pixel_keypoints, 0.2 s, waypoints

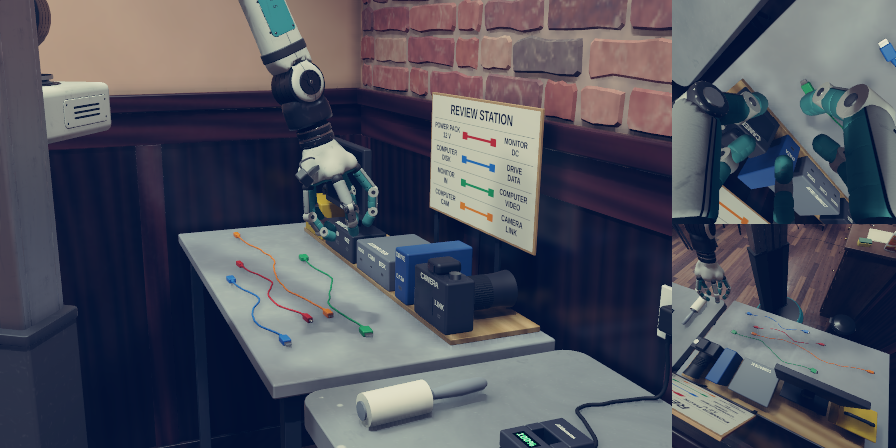R 18 1 1318, 32 92 24, -28 -15 95, 54, tips 0 -35 147, 33 -11 147, 21 28 147, -21 28 147, -33 -11 147. Base. Camera 550, -1 -97 -24

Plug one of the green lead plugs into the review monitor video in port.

R488406511516508513508492516t500500500i501500500m501501500r499501500l499500500
